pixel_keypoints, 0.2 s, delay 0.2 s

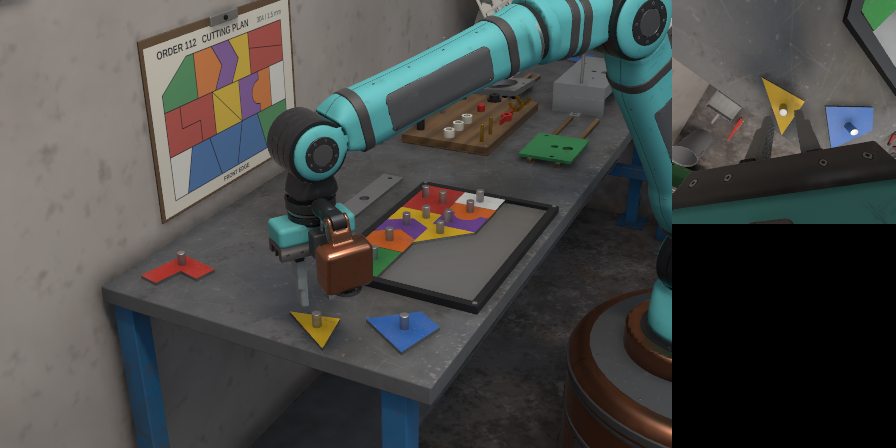R -28 97 1227, 4 90 44, 91 -22 36, 30. Base. Camera 1465, -4 -90 -44

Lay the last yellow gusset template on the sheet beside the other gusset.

R474501505463620505495607505 B500500500
